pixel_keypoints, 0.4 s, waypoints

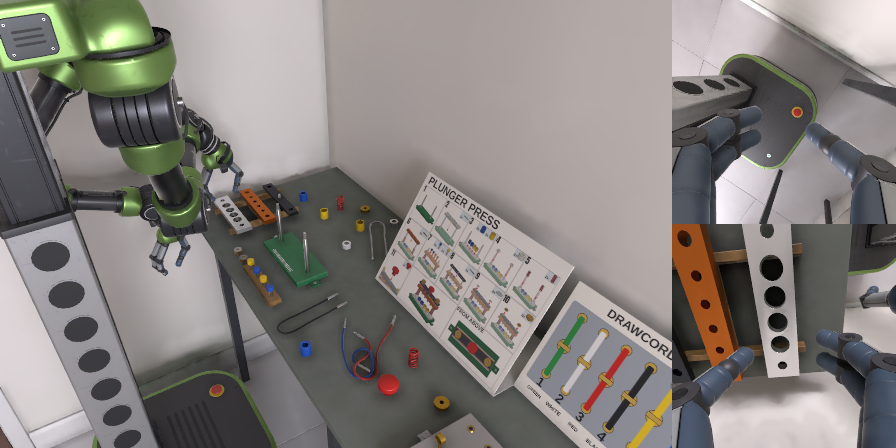R -328 -94 1590, 4 82 57, -87 31 -39, 57, tips 0 -37 145, 12 37 146, -12 37 146. L -478 119 1576, -17 87 46, 57 -29 77, 40, tips 0 29 146, 12 -28 147, -12 -28 147. Base. Camera 1679, -4 -82 -57

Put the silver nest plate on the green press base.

R388423517404470515383480517t500499500i500499500m500499500 L336506500344554502326566498t500500500i500500500m500500500 B500500500
